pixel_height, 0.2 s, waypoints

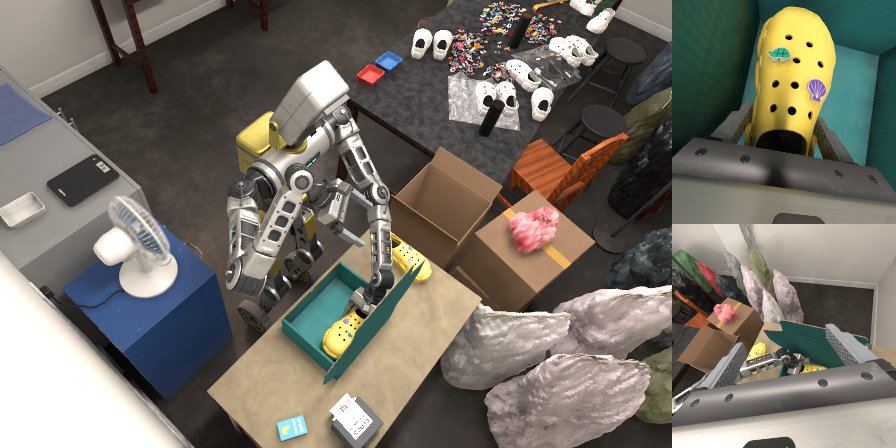R 157 957 644, 80 58 -17, -20 -1 -98, 110. L 206 1513 599, -34 86 -39, -76 0 65, 84. Base. Camera 1576, 8 83 55, 100 -9 0

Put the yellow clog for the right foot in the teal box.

R362222619501500499500 L353324039500500500492 B500500500
